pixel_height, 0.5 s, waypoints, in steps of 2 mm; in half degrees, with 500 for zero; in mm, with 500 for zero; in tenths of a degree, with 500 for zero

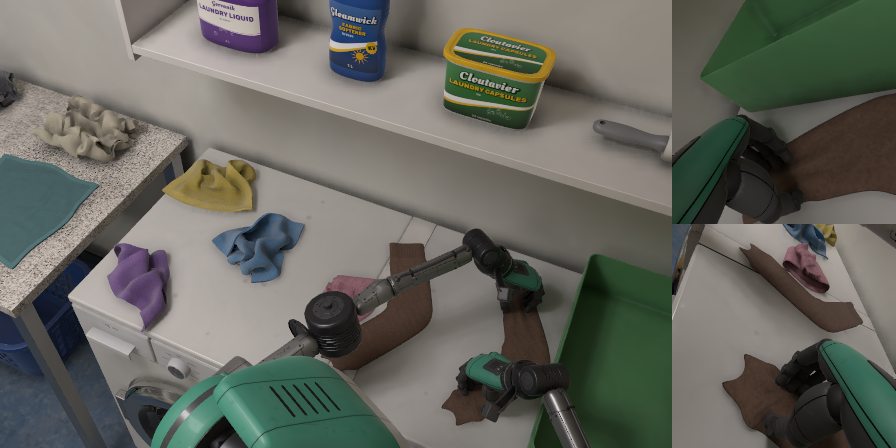R 276 1200 679, 0 100 1, -61 0 79, 32, tips 15 23 125, 21 70 126, 4 70 125, -12 71 121, -27 73 109. L 397 1200 897, 2 100 0, -99 2 -15, 31, tips 15 -23 125, 21 -69 126, 4 -70 125, -12 -71 122, -27 -75 110. Base. Camera 2066, 0 72 69, 100 0 0

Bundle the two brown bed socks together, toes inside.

R475397432500500500481t500510500i500489500m500490500r500490500l500490500 L516307431500500501484t500493500i500511499m500509500r500511500l500508500 B500500500
